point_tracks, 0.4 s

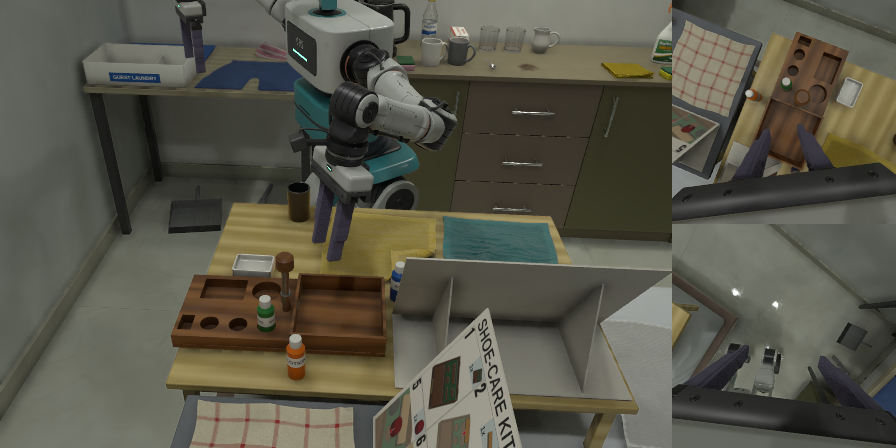R -402 -465 1649, -1 83 56, -42 -52 75, 128. L -16 37 1028, -17 86 48, -46 -50 73, 49. Base. Camera 809, 2 -83 -56
0: (188.3, 16.3, 1.582)
1: (200.1, 67.8, 1.594)
2: (187.8, 51.9, 1.705)
10: (337.8, 183.5, 0.970)
11: (317.4, 233.9, 1.053)
12: (334.8, 254.3, 1.003)
base: (0.000, 0.000, 0.000)

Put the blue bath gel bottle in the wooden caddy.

0: (188.4, 16.3, 1.582)
1: (200.1, 67.8, 1.594)
2: (187.7, 51.9, 1.705)
10: (389.5, 176.8, 0.999)
11: (365.5, 226.6, 1.081)
12: (386.3, 245.8, 1.032)
